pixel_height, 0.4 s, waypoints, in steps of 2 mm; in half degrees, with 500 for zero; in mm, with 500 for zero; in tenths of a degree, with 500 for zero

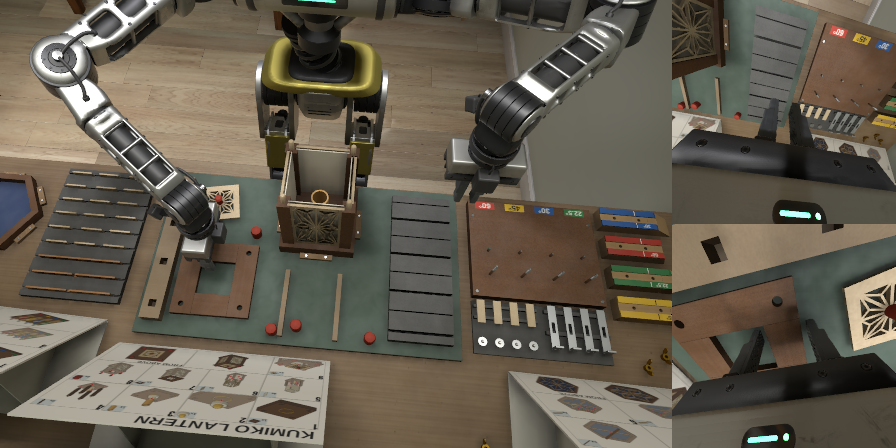R -241 902 385, 1 100 -1, 7 1 100, 58. L 239 663 394, 0 100 0, 100 0 -8, 16. Base. Camera 1746, 2 89 45, 100 -3 0

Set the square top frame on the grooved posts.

R212250422500500500475 L465193541 B500500500
